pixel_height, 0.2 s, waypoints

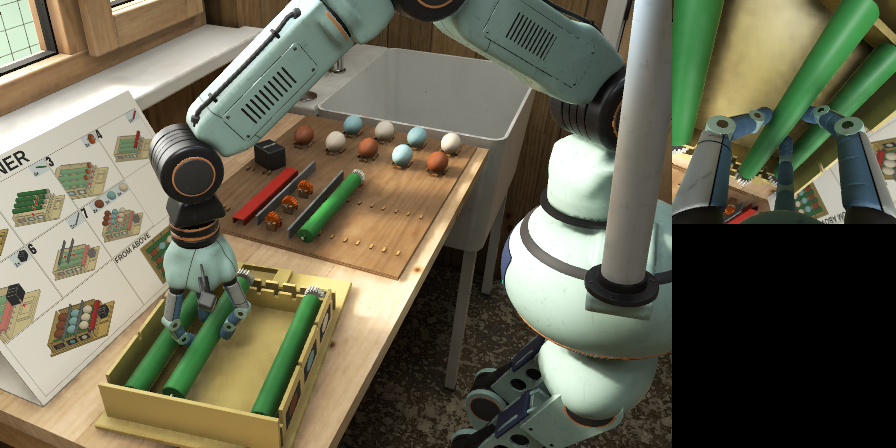R -173 588 646, 0 100 0, -97 0 24, 39, tips 0 -24 147, 24 17 148, -24 17 148. Base. Camera 650, 0 55 84, 100 0 0

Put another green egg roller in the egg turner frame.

R209331050500500500485t500510496i497494499m504494498
